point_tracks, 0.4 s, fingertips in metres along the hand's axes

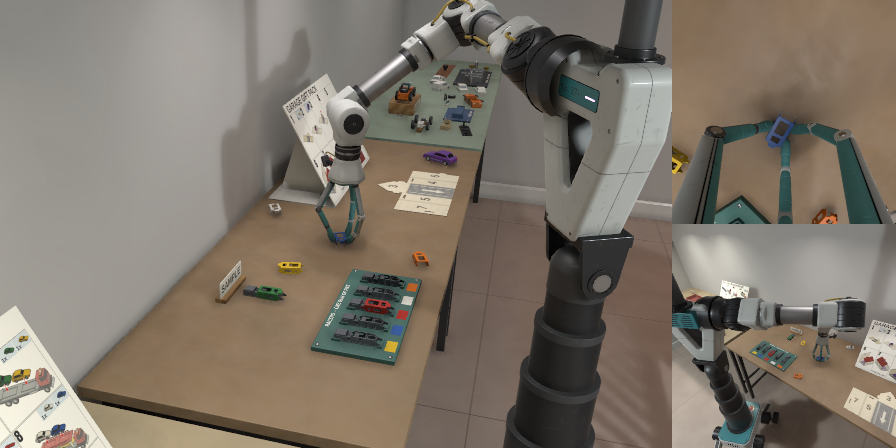R 19 31 1713, -4 91 41, 99 -3 15, 25, tips 0 -25 200, 13 10 199, -12 10 199. Base. Camera 746, 3 -91 -41
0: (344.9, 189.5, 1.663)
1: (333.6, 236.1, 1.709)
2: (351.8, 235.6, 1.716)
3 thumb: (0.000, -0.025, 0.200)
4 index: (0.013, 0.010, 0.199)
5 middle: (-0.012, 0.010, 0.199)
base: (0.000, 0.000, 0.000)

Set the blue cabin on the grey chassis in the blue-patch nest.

0: (353.6, 176.1, 1.606)
1: (339.6, 222.5, 1.658)
2: (351.7, 222.7, 1.665)
3 thumb: (0.000, -0.006, 0.195)
4 index: (0.013, -0.001, 0.197)
5 middle: (-0.012, -0.001, 0.197)
